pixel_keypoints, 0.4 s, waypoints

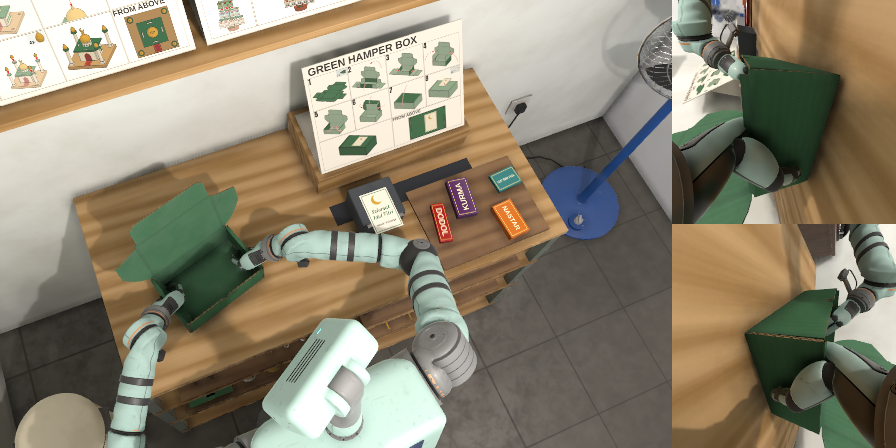R -234 76 1672, -40 -19 90, -79 57 -23, 3, tips 9 30 103, 16 46 103, 2 46 104. L -415 174 1608, -46 -15 87, -75 59 -30, 14, tips 13 -26 103, 18 -54 104, 4 -52 105. Base. Camera 1604, 6 -39 -92

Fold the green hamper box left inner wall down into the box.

R422562505410541503406546505t510536479i501482490m502488494 L344625505328609506335601503t503494499i499503499m499506498 B500500500
